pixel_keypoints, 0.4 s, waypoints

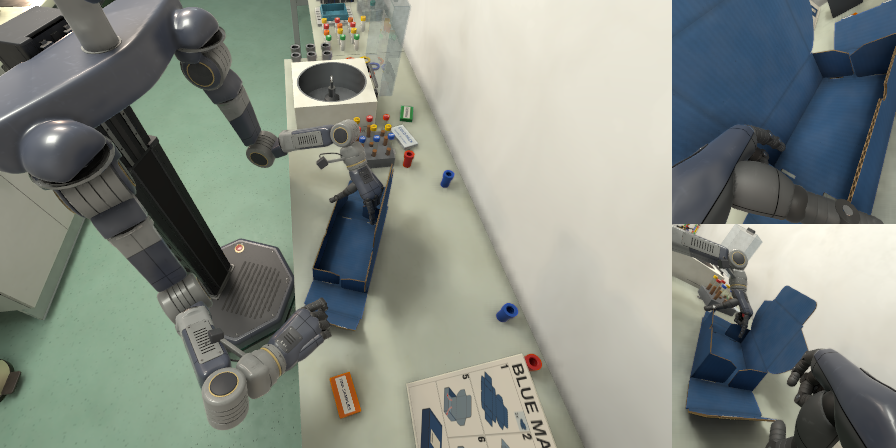R -45 214 699, 34 19 92, 59 -81 -5, 27, tips 16 18 107, 16 76 108, 7 44 74, -10 40 66, -21 39 60. L 82 -42 992, 0 66 75, -60 -60 52, 82, tips 78 27 98, 21 -98 125, 6 -43 72, -10 -40 66, -21 -39 60. Base. Camera 838, 0 -57 -82

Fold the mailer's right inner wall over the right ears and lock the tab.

R450661491470667493485637492t500500500i500500500m500500500r500500500l500500500 L528439510515469506535496513t498497503i500500500m500500502r500500499l500500500 B500500500
